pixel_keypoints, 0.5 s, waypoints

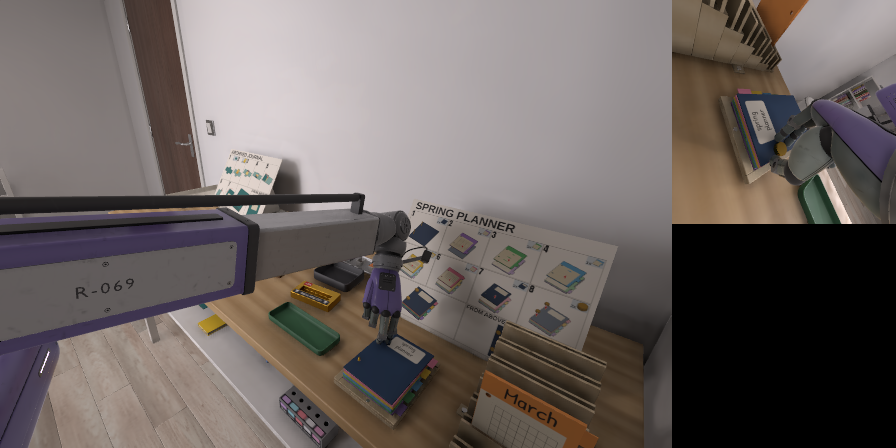R 103 232 652, -11 92 37, -13 35 -93, 22, tips 15 27 121, 24 62 122, 5 65 123, -7 29 65, -17 31 57. Base. Camera 517, 1 -92 -38

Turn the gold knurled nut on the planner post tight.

R554582509538648496556666498t501496501i500508501m500506500r499501510l499501511 B499500500
